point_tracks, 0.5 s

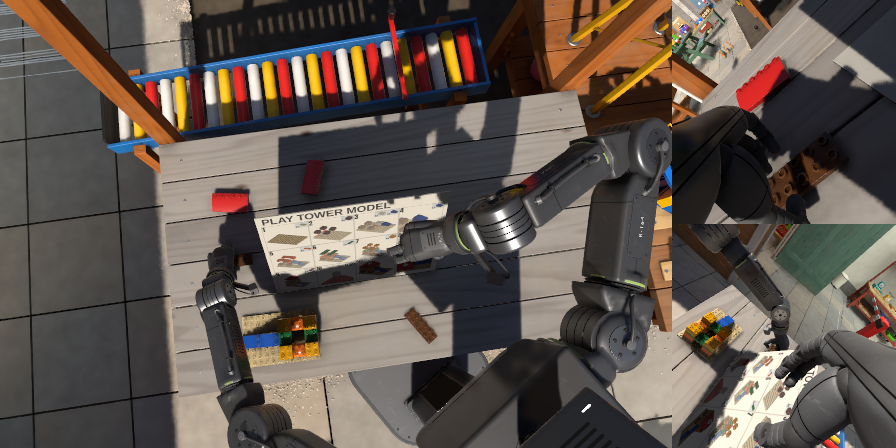R 141 53 789, -1 17 99, -99 13 -4, 42, tips 13 12 104, 20 67 106, 6 66 105, -8 34 55, -18 33 50. L -270 97 1157, -1 17 98, 18 97 -17, 27, tips 13 -12 91, 13 -66 91, 5 -36 62, -8 -34 56, -18 -33 50. Base. Camera 1933, 1 -17 -98
0: (428.3, 244.6, 0.671)
1: (430.5, 250.5, 0.791)
2: (396.3, 255.0, 0.788)
3: (0.013, 0.012, 0.104)
4: (0.020, 0.067, 0.106)
5: (0.006, 0.066, 0.105)
6: (-0.008, 0.034, 0.055)
7: (-0.018, 0.033, 0.050)
10: (221.4, 255.3, 1.039)
11: (233.7, 268.8, 1.153)
12: (231.2, 251.3, 1.161)
13: (0.013, -0.012, 0.091)
14: (0.013, -0.066, 0.091)
15: (0.005, -0.036, 0.062)
16: (-0.008, -0.034, 0.056)
17: (-0.018, -0.033, 0.050)
base: (0.000, 0.000, 0.000)

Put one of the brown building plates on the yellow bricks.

0: (428.3, 244.4, 0.671)
1: (430.5, 250.4, 0.791)
2: (396.4, 254.9, 0.788)
5: (0.006, 0.067, 0.105)
10: (223.1, 256.2, 1.054)
11: (234.6, 267.5, 1.169)
12: (232.7, 253.9, 1.176)
13: (0.014, -0.017, 0.091)
14: (0.015, -0.056, 0.092)
17: (-0.018, -0.032, 0.050)
